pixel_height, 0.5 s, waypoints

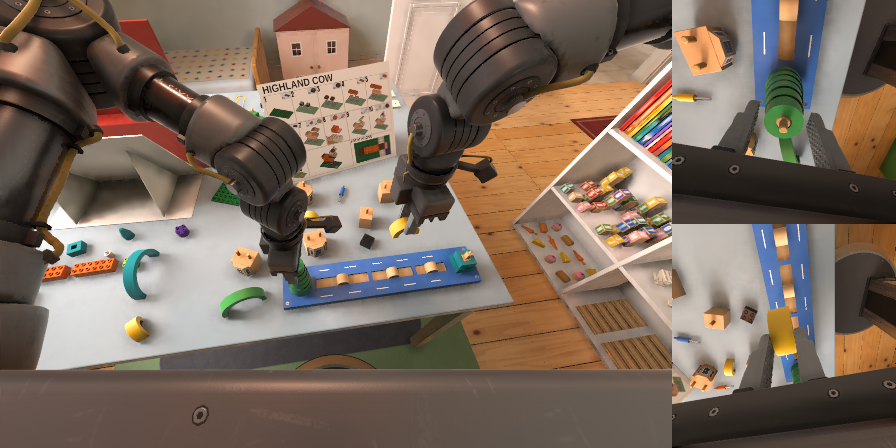R 135 391 279, 0 100 0, 20 0 -98, 24. L -89 490 235, 0 100 1, -3 1 -100, 53. Base. Head 0 55. Camera 623, 0 82 57, 100 0 0

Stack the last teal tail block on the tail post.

R406221232500500500476 L255248183500453500500 B500500500 E500500
